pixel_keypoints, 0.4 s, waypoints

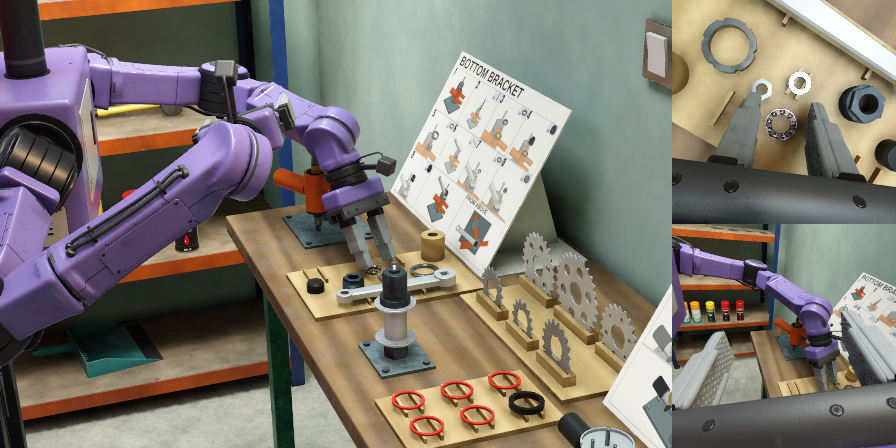R -114 -137 1457, 1 -32 95, 95 -30 -11, 94. L 64 53 1811, 34 94 1, -76 28 -58, 40. Camera 1645, -4 -92 -38

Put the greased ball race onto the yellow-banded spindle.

R403376500 L514452502526564502553547502
